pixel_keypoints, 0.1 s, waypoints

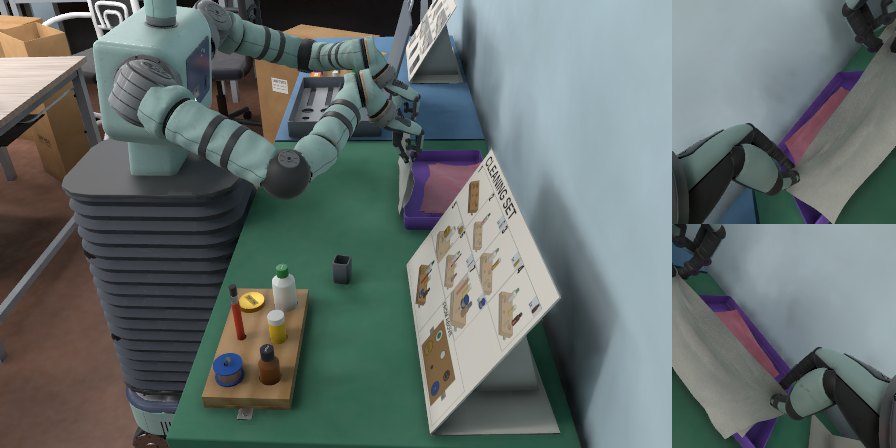R 165 -147 1351, 10 84 54, 99 -10 -4, 0, tips 11 33 103, 14 45 104, 6 38 53. L 180 -254 1515, 10 84 53, -98 -1 21, 0, tips 13 -32 104, 14 -45 105, 5 -38 53. Base. Camera 763, -4 -84 -54

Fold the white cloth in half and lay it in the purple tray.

R595348509596422508605419508t503505498i501496499m500500500 L590298509591365507599365507t500493498i501507498m500500500 B500500500
